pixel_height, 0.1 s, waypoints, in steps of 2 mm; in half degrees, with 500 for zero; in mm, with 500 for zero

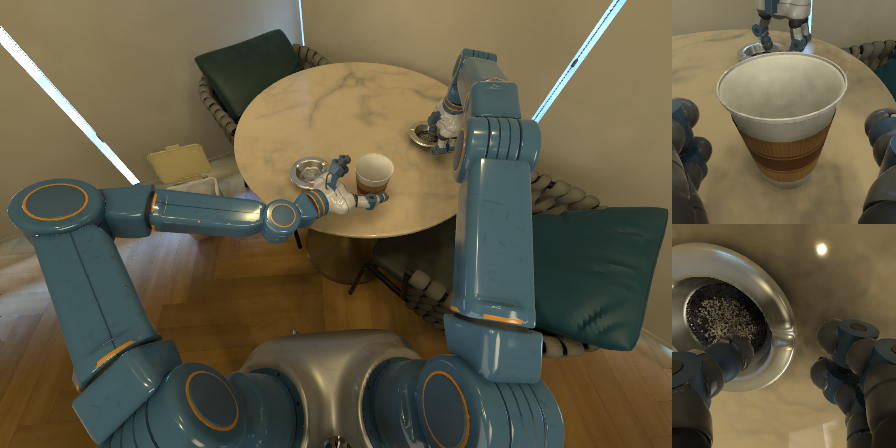R 290 540 635, -3 99 14, 18 14 -97, 38, tips 0 -31 116, 15 29 117, -15 29 117. L 56 487 429, 76 18 63, 64 0 -77, 104, tips 0 64 117, 15 -63 118, -15 -63 118. Camera 1330, 0 84 54, 100 0 0

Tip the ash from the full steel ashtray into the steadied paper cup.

R435141391500499499500t500500500i500500499m500500499 L362181417496500505501t500500500i500499499m500499499
